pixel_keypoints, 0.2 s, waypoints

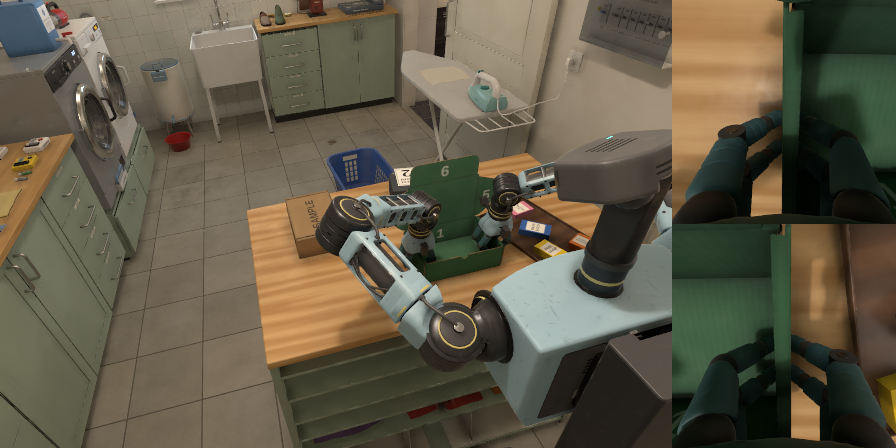R 446 66 1225, 5 69 72, 97 -21 13, 3, tips 19 -11 128, 19 9 129, -19 9 129, -19 -10 127. L 224 112 1192, 4 70 72, 97 -21 14, 3, tips 19 13 130, 19 -6 131, -19 -6 131, -19 13 131. Base. Camera 1756, -8 -78 -62

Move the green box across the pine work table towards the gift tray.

R660490500648534501653532500t500498500i500501500m500502500r500499501 L581516501580557500576559501t500501500i500498500m500499500r500502500
